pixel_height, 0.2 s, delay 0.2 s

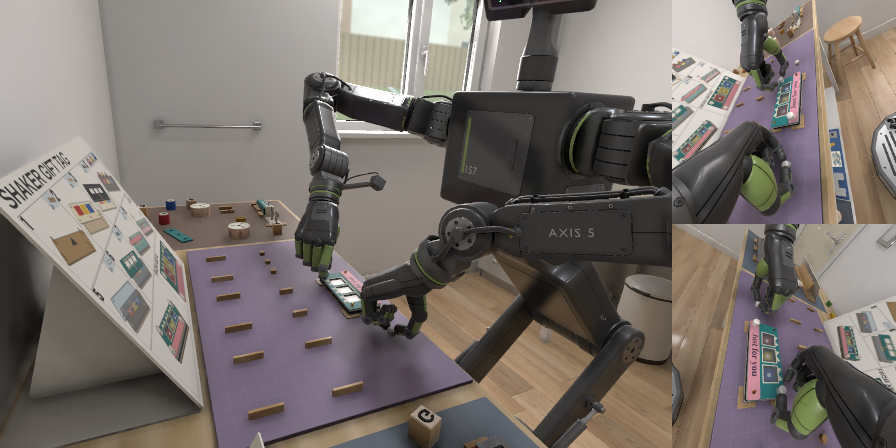R -7 321 679, -1 100 0, -11 0 -99, 9, tips 18 29 107, 18 64 108, 7 44 73, -10 39 63, -21 39 58. L 98 338 514, 0 100 -1, 80 -1 -60, 2, tips 18 -34 106, 19 -57 108, 6 -44 70, -10 -40 62, -21 -39 56. Base. Camera 345, 1 31 95, 100 -5 0

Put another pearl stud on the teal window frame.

R324268037500500500501t500500500i500500500m500500501r500501502l500500502 L390325022500500500498t500493497i501507497m500500496r500500497l501499498 B500500500
